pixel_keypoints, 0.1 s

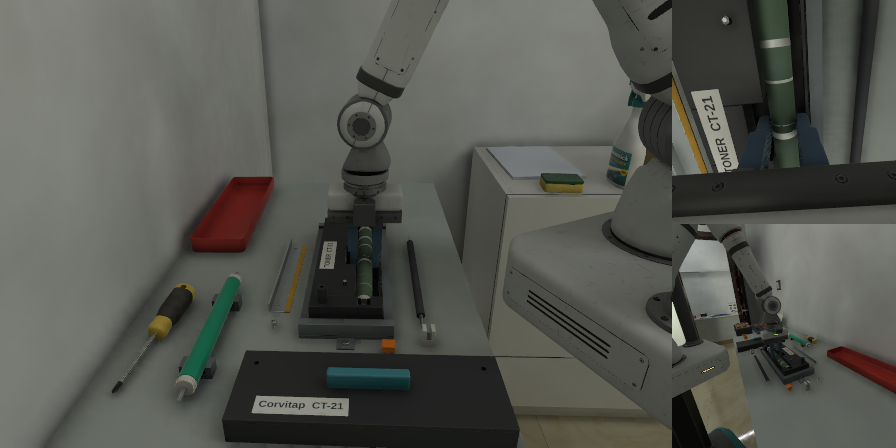R 46 55 786, 2 91 42, 100 1 -8, 24. Base. Camera 422, -2 -90 -43

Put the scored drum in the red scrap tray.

R528446500516549500539550500
